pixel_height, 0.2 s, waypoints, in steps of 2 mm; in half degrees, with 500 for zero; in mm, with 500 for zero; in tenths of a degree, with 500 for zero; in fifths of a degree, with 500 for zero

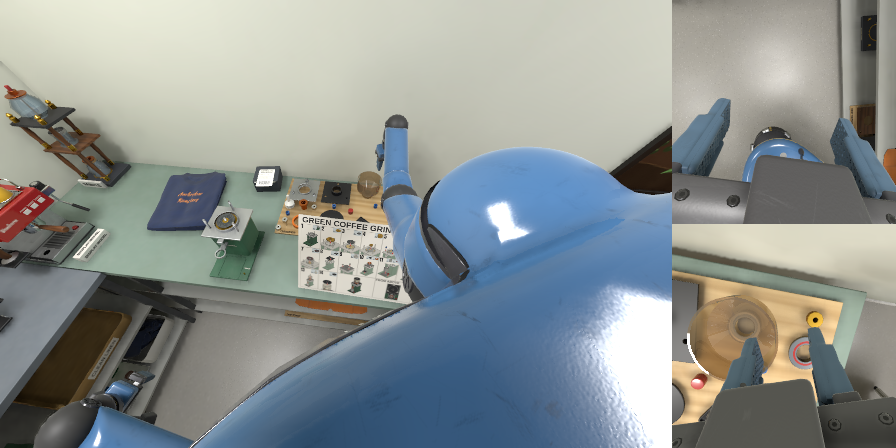R 212 652 768, 3 97 25, 97 -9 24, 44. L -517 716 -38, -32 94 12, 37 1 93, 94. Base. Head -38 55. Camera 1636, 0 82 57, 100 0 0

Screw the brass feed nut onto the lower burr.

R390169474508516503500 L130398460 B500500500
